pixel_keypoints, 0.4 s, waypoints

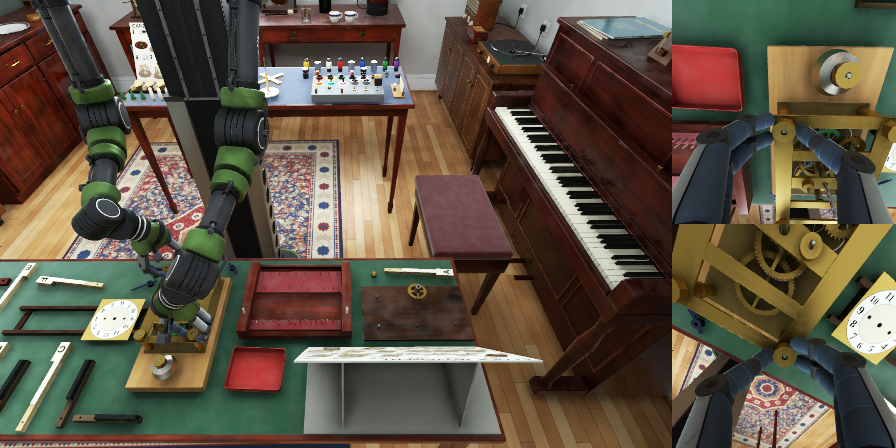R -451 116 947, 1 71 70, -79 44 -44, 19, tips 0 -19 145, 12 15 147, -12 18 147. L -329 249 813, 2 71 70, -100 -4 7, 23, tips 0 22 145, 12 -19 146, -12 -18 146. Base. Camera 1655, -1 -71 -71

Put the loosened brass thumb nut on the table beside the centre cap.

R314517499338566485324559515t500499500i500503500m500502500 L339618498353652509359668488t500496500i500504500m500504500 B500500501
